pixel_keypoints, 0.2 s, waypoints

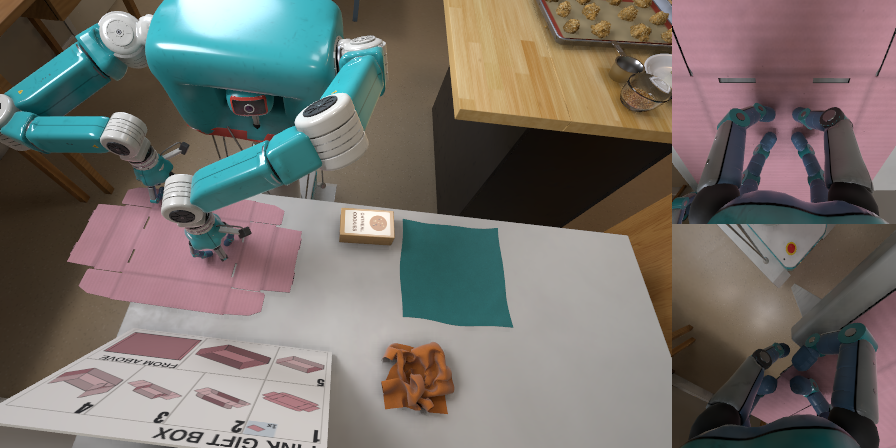R -442 -94 859, -3 42 91, -13 90 -42, 5, tips 0 0 123, 19 0 91, 0 18 90, -19 0 91. L -279 56 762, -5 47 88, 61 71 -34, 30, tips 0 22 123, 22 0 123, 0 -21 123, -21 0 123. Base. Camera 1488, 5 -46 -88

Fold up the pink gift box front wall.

R311409498336443499331459493i500500501m500501501r500500501 L366501509389548507378522510t500500500i500500501m500496502r498500501 B500500500
